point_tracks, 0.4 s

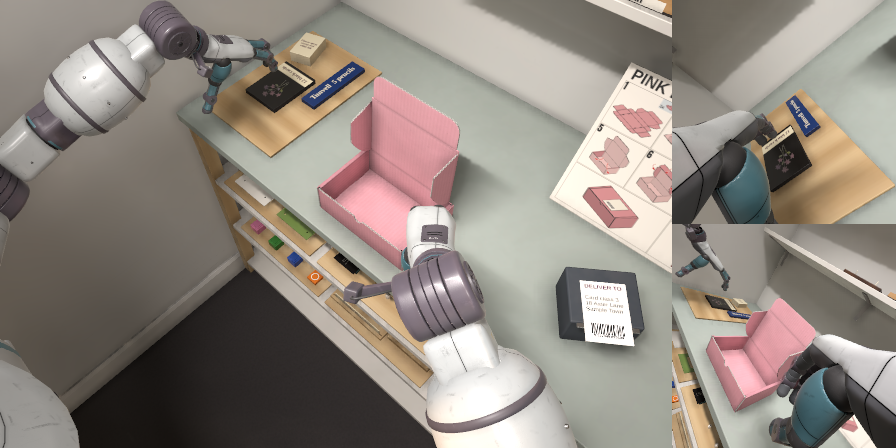R 134 55 871, 11 38 92, 16 -92 36, 30, tips 21 33 153, 30 83 155, 6 83 154. L -216 -308 1281, 1 51 86, -71 61 -35, 119, tips 22 35 139, 30 -150 139, 6 -151 140. Base. Camera 1780, -7 -56 -82
0: (425.0, 230.0, 0.760)
1: (420.1, 274.0, 0.862)
2: (423.5, 243.4, 0.880)
3: (0.021, 0.033, 0.153)
4: (0.030, 0.083, 0.155)
5: (0.006, 0.083, 0.154)
10: (231.1, 46.5, 1.178)
11: (215.9, 103.9, 1.257)
12: (263.0, 71.9, 1.306)
13: (0.022, 0.035, 0.139)
14: (0.030, -0.150, 0.139)
15: (0.006, -0.151, 0.140)
base: (0.000, 0.000, 0.000)

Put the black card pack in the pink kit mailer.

0: (425.1, 230.1, 0.760)
1: (420.2, 274.1, 0.862)
2: (423.6, 243.5, 0.880)
10: (231.2, 46.6, 1.178)
11: (215.9, 104.0, 1.256)
12: (263.0, 72.0, 1.306)
13: (0.022, 0.036, 0.139)
base: (0.029, -0.008, 0.004)
